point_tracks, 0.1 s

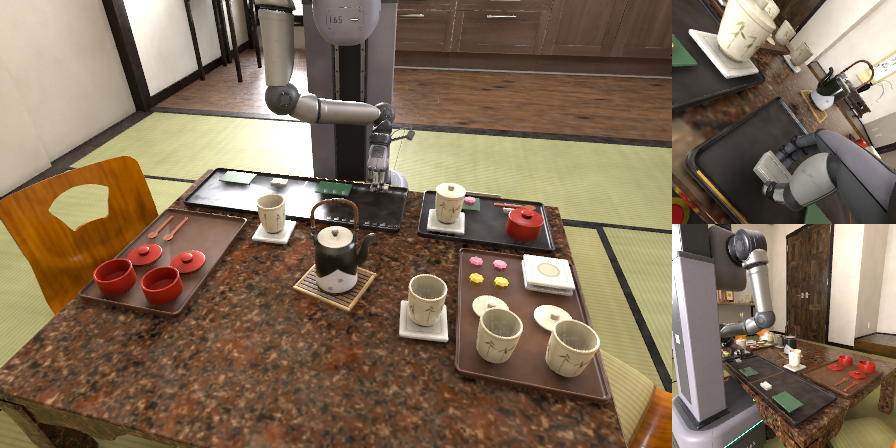R 128 -112 1232, 3 81 59, -25 57 -78, 24, tips 12 21 104, 20 57 105, 5 57 106, -8 36 47. Base. Camera 996, -3 -81 -58
0: (380.3, 147.0, 1.162)
1: (380.1, 181.0, 1.249)
2: (377.6, 188.5, 1.215)
3: (0.012, 0.021, 0.104)
4: (0.020, 0.057, 0.105)
5: (0.005, 0.057, 0.106)
6: (-0.008, 0.036, 0.047)
base: (0.000, 0.000, 0.000)

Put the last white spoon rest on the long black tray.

0: (380.4, 151.8, 1.169)
1: (379.8, 186.5, 1.251)
2: (378.2, 191.5, 1.228)
3: (0.012, 0.031, 0.102)
4: (0.019, 0.054, 0.104)
5: (0.005, 0.052, 0.104)
6: (-0.008, 0.035, 0.048)
base: (0.000, 0.000, 0.001)
